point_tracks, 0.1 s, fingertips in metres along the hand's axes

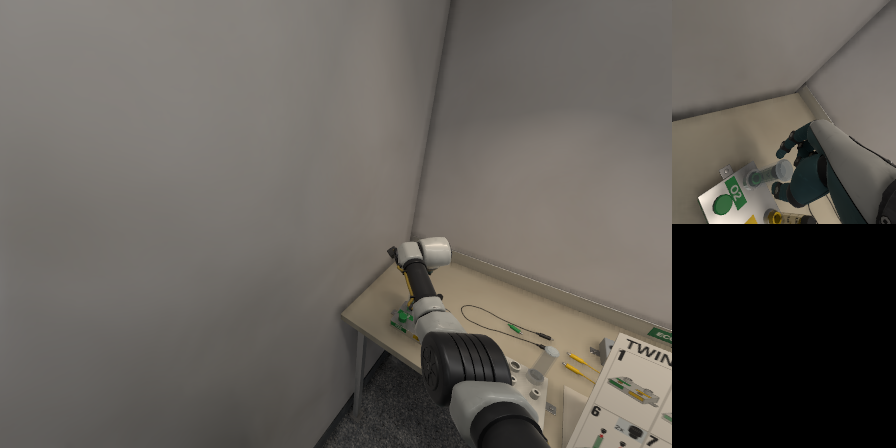R 260 191 815, 2 88 48, 20 -48 86, 19, tips 9 21 125, 22 66 126, 7 45 70, -10 41 62, -22 40 57. Base. Camera 719, 0 -87 -49
0: (419.1, 251.1, 0.757)
1: (414.3, 285.0, 0.798)
2: (413.4, 277.0, 0.832)
3 thumb: (0.009, 0.021, 0.125)
4 index: (0.022, 0.066, 0.126)
5 middle: (0.007, 0.045, 0.070)
6 ring: (-0.010, 0.041, 0.062)
7 little: (-0.022, 0.040, 0.057)
base: (0.000, 0.000, 0.000)

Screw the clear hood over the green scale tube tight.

0: (419.4, 251.1, 0.757)
1: (414.5, 283.8, 0.803)
2: (413.8, 278.2, 0.827)
3 thumb: (-0.003, 0.030, 0.124)
4 index: (0.032, 0.058, 0.125)
5 middle: (0.007, 0.045, 0.069)
